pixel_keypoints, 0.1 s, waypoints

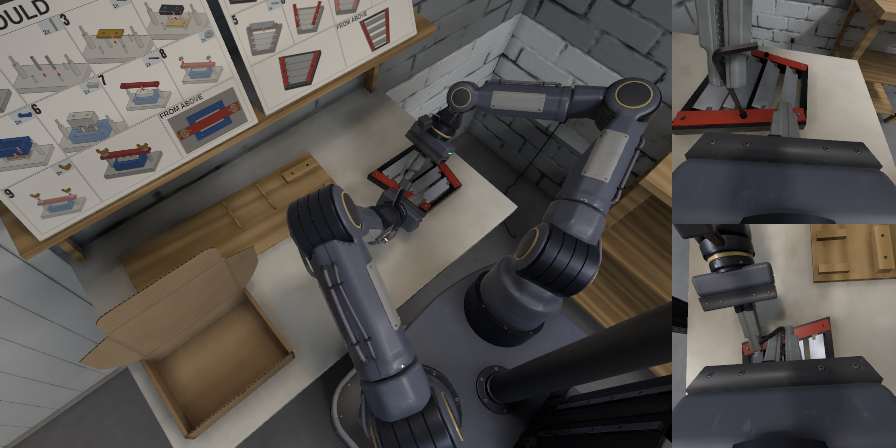R 181 -129 1041, -49 71 50, -63 -69 35, 4. L 216 -65 1072, 61 -31 73, 70 63 -32, 0. Base. Camera 1755, 4 -48 -88

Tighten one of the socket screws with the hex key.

R598364500572425502567419499 L558482501585468501577459503 B500501500
